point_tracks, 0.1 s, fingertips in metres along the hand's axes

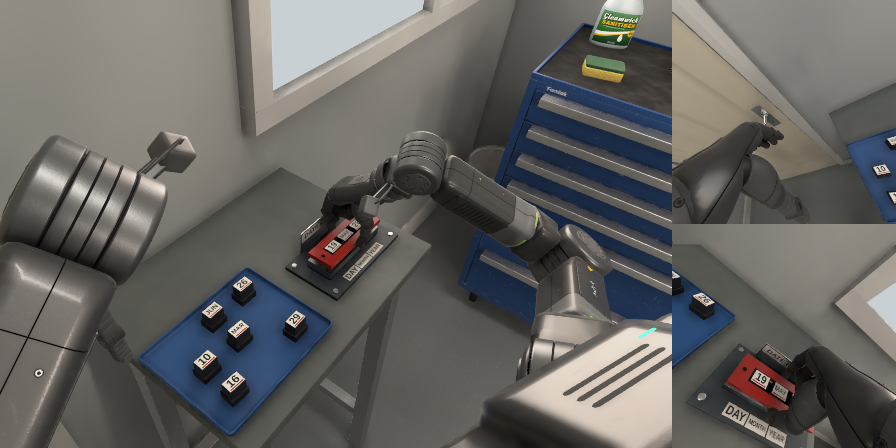R 16 15 879, -6 72 69, -80 -45 39, 30, tips 15 15 124, 15 75 125, 7 45 64, -10 42 57, -22 41 52. L -246 95 454, -6 73 68, 92 30 -24, 96, tips 15 12 123, 21 -106 124, 4 -106 125, -13 -107 122, -28 -104 102. Camera 662, 6 -73 -68
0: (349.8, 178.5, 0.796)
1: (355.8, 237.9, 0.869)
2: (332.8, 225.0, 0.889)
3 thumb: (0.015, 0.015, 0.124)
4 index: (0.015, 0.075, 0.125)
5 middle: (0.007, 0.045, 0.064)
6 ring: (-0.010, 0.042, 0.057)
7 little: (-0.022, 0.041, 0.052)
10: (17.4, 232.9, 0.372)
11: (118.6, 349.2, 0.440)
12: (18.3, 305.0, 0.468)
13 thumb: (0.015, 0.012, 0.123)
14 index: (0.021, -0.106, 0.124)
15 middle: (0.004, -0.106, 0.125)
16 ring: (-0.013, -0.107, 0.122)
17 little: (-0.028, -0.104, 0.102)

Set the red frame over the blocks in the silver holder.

0: (349.6, 180.7, 0.799)
1: (352.0, 237.7, 0.875)
2: (336.1, 228.8, 0.889)
3 thumb: (0.016, 0.021, 0.124)
4 index: (0.016, 0.069, 0.124)
6 ring: (-0.010, 0.041, 0.058)
7 little: (-0.021, 0.041, 0.052)
10: (17.2, 233.0, 0.372)
11: (118.3, 349.4, 0.440)
12: (18.0, 305.1, 0.468)
